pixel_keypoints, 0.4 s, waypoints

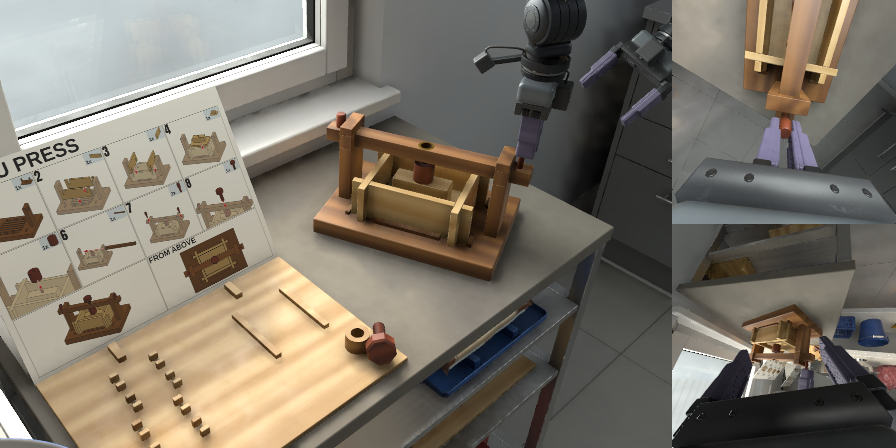R 482 -222 1236, -72 66 21, 52 72 -46, 94. L 302 -122 1096, -1 80 60, 41 -54 74, 16. Base. Camera 756, 2 -80 -60

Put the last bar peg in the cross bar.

R824241500 L702292509688391503686400513 B500500500
